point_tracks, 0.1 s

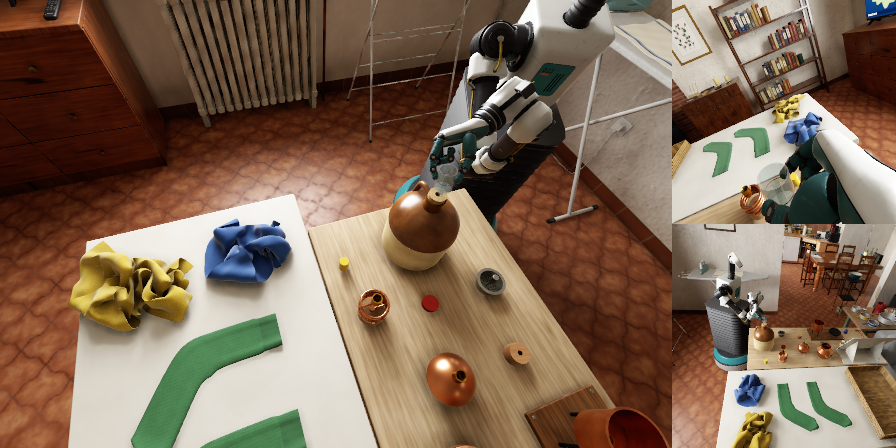R 238 -103 664, -22 98 1, -97 -22 7, 18, tips 20 24 124, 15 69 125, 6 46 63, -10 43 55, -22 42 50. Base. Camera 794, 5 -53 -85
0: (457.5, 120.4, 0.662)
1: (454.0, 176.8, 0.662)
2: (436.5, 173.2, 0.665)
3: (0.020, 0.024, 0.124)
4: (0.015, 0.069, 0.125)
5: (0.006, 0.046, 0.063)
6: (-0.010, 0.043, 0.055)
7: (-0.022, 0.042, 0.050)
base: (0.000, 0.000, 0.000)

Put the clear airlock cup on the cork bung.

0: (456.0, 124.1, 0.668)
1: (449.0, 179.4, 0.670)
2: (438.6, 177.3, 0.672)
3: (0.021, 0.066, 0.105)
4: (0.024, 0.025, 0.102)
5: (0.006, 0.045, 0.063)
